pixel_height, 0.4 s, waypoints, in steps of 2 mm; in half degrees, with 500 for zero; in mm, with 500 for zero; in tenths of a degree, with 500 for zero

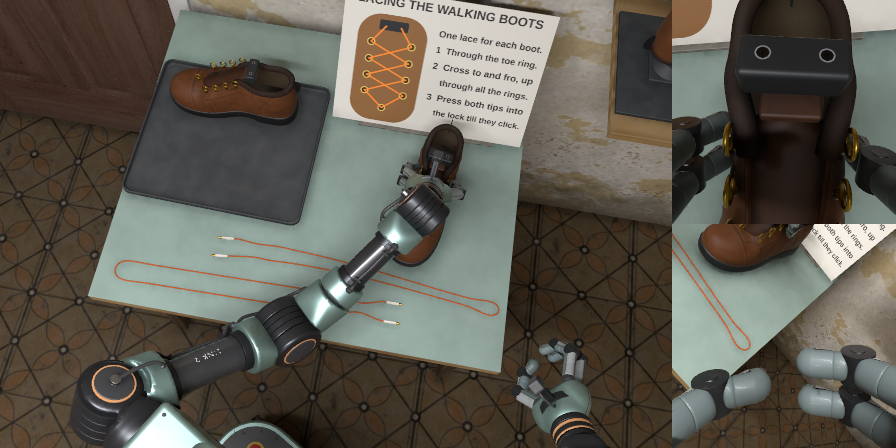R 337 1126 214, -5 60 80, 69 -55 46, 14, tips 0 -16 130, 12 15 131, -12 15 131. L 206 1280 597, 21 77 61, 94 0 -33, 64, tips 0 43 145, 12 -37 146, -12 -38 147. Base. Camera 2144, 1 93 36, 100 -1 0

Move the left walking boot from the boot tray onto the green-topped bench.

R538354509500500500501t500500500i500500500m500500500 L431179430500500500501t500502500i500498500m500498500 B500500500
